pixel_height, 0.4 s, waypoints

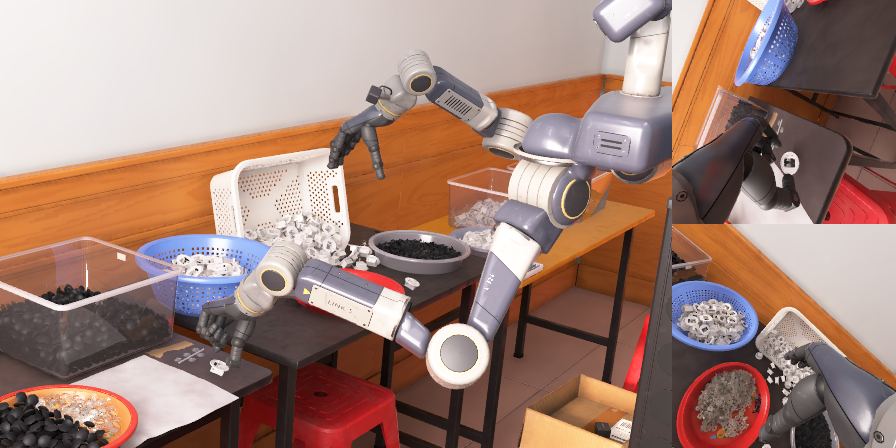R 70 437 1921, 0 100 0, -81 0 59, 96, tips 15 -12 123, 21 106 124, 4 106 125, -13 107 122, -28 104 102. L -149 692 1516, -28 95 -12, 46 2 -89, 26, tips 16 -18 107, 16 -75 107, 6 -43 74, -10 -40 66, -21 -39 59. Camera 717, 2 28 96, 100 -7 0

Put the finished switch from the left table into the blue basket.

R355167279500500500500 L214371003497557503499t500500500i501500500m500500500r500500500l500500500
